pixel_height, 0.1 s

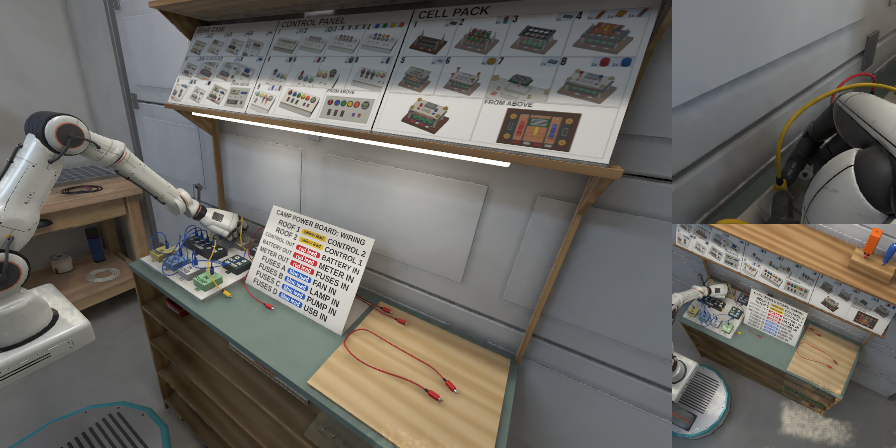R -409 607 1221, 10 79 60, 99 -1 -14, 0, tips 25 51 154, 26 79 156, 10 64 89, -14 61 79, -31 60 72. Base. Camera 662, 3 40 91, 100 -6 0

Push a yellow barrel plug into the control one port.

R236234041499500500500t502517493i503484491m500500501r500500500l501500500
